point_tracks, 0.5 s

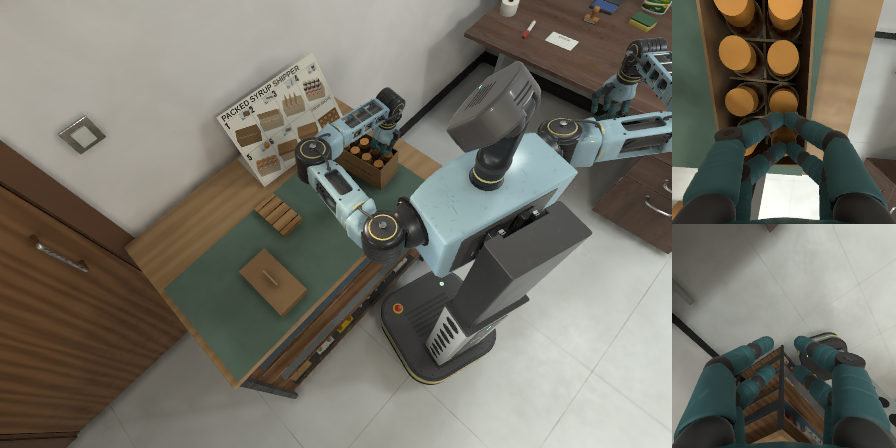R 851 -356 1187, 12 46 88, 16 86 -48, 20, tips 19 -18 131, 19 18 131, -19 18 131, -19 -18 131. L 160 -256 1264, 3 39 92, 63 -72 29, 0, tips 19 6 130, 19 -7 130, -19 -4 129, -19 9 130. Base. Camera 1148, -12 -46 -88
0: (623.7, 81.1, 1.081)
1: (599.4, 106.7, 1.196)
2: (605.8, 115.8, 1.177)
3: (0.019, -0.018, 0.131)
4: (0.019, 0.018, 0.131)
5: (-0.019, 0.018, 0.131)
6: (-0.019, -0.018, 0.131)
10: (385.5, 124.8, 1.154)
11: (383.9, 145.4, 1.267)
12: (380.4, 149.3, 1.261)
13: (0.019, 0.006, 0.130)
14: (0.019, -0.007, 0.130)
15: (-0.019, -0.004, 0.129)
16: (-0.019, 0.009, 0.130)
base: (0.000, 0.000, 0.000)

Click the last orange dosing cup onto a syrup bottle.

0: (623.5, 80.9, 1.081)
1: (599.3, 106.6, 1.196)
2: (605.7, 115.7, 1.177)
10: (376.0, 133.9, 1.134)
11: (375.0, 153.9, 1.248)
12: (371.3, 157.9, 1.242)
13: (0.019, 0.003, 0.130)
14: (0.019, -0.003, 0.129)
15: (-0.019, -0.002, 0.129)
16: (-0.019, 0.005, 0.129)
